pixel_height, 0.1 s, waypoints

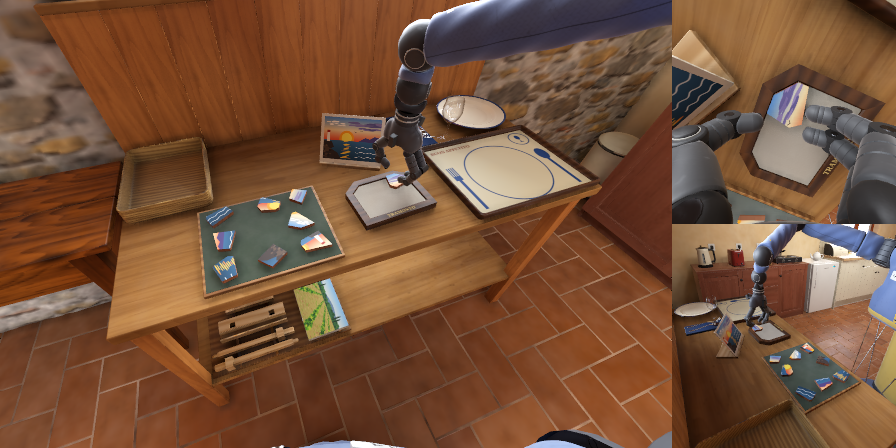R 171 571 710, -1 100 9, 67 7 -74, 48, tips 0 -36 159, 15 34 160, -15 35 160. Camera 627, 0 75 66, 100 0 0

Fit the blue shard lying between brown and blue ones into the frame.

R369176077538445494499t500501501i500500500m500500501
